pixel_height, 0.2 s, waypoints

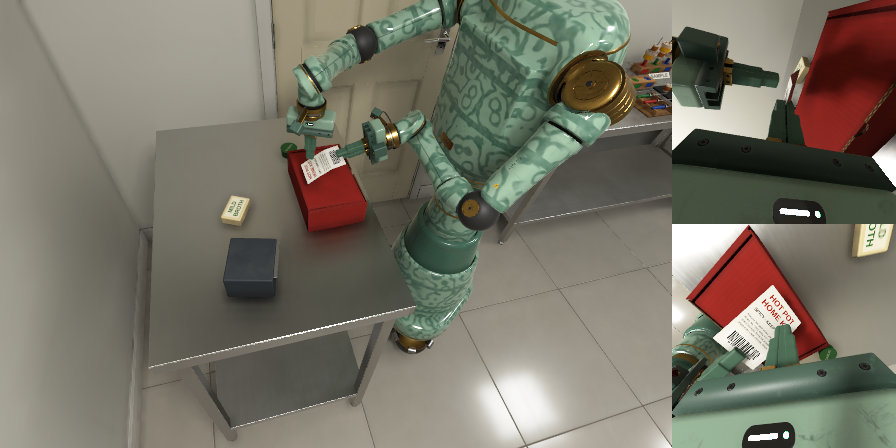R -23 645 771, 0 100 -1, -99 0 12, 0. L 57 651 781, -92 25 -29, 24 97 9, 0. Base. Camera 809, 5 77 64, 100 -7 0

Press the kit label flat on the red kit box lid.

R309153164 L341153155500500500499 B500500500
